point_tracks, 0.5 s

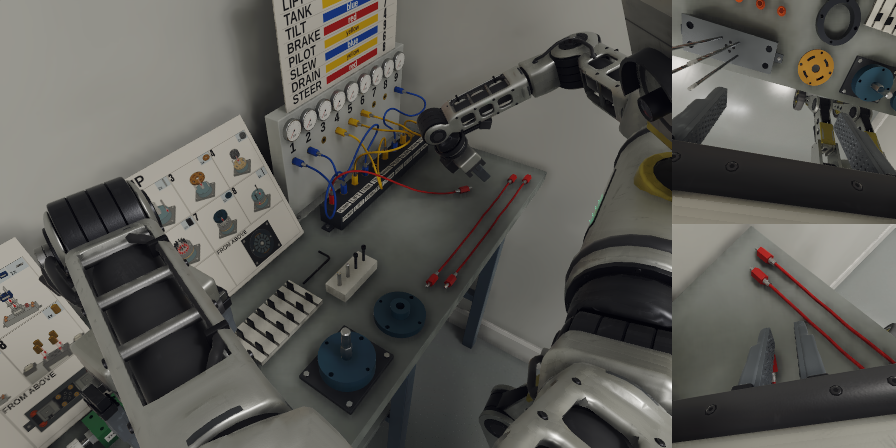R 346 -123 1100, 67 39 63, 30 63 -72, 22. L -151 160 456, 4 74 67, 57 -57 60, 110. Base. Camera 735, -4 -74 -67
0: (454.1, 146.4, 1.025)
1: (475.2, 166.7, 1.115)
2: (484.4, 176.3, 1.085)
10: (145.2, 309.1, 0.376)
11: (229.4, 337.1, 0.495)
12: (128.3, 439.5, 0.417)
base: (0.000, 0.000, 0.000)

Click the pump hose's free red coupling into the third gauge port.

0: (437.1, 147.8, 1.054)
1: (458.6, 167.5, 1.145)
2: (467.3, 176.8, 1.115)
10: (145.0, 309.9, 0.376)
11: (229.3, 337.8, 0.495)
12: (128.1, 440.3, 0.417)
